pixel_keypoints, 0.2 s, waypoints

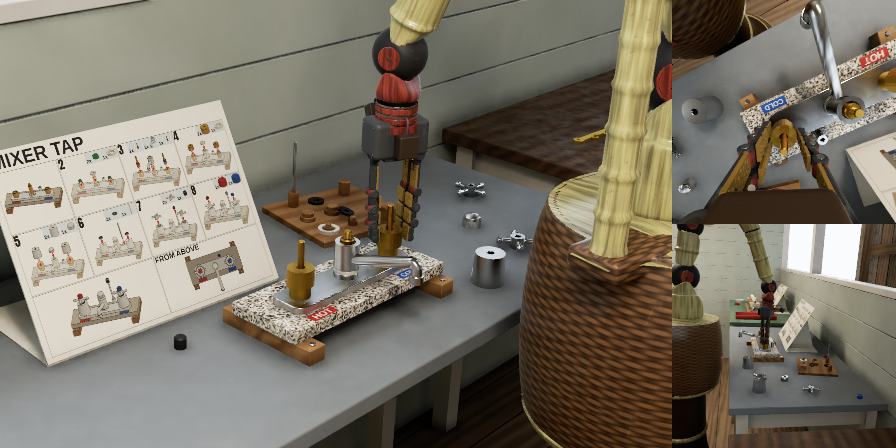R 84 4 1753, -4 92 40, -91 13 -40, 39. Base. Camera 810, 4 -92 -40

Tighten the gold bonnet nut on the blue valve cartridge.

R556395501569503494536501507 B500500500
